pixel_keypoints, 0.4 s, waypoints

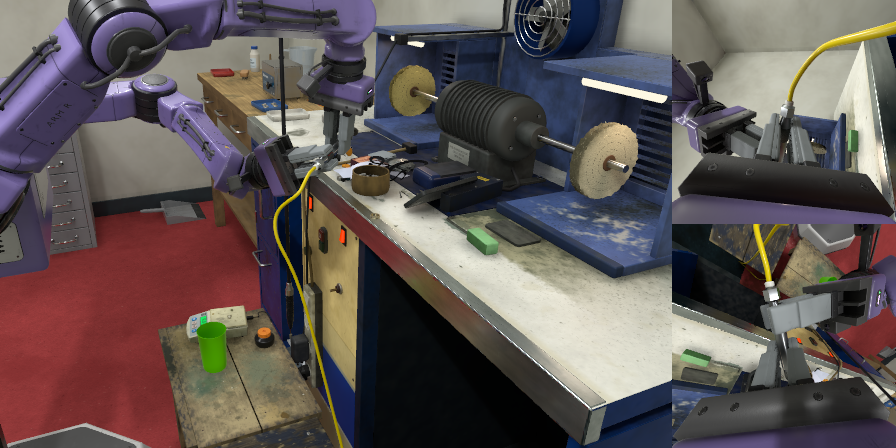R 3 -138 968, -6 80 60, -89 -31 32, 15. L -17 -109 939, 82 -8 -57, 35 85 38, 15. Camera 1301, 1 -91 -41

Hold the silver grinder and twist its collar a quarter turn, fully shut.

R526293490506385504496376495 L447444511493407493485392504
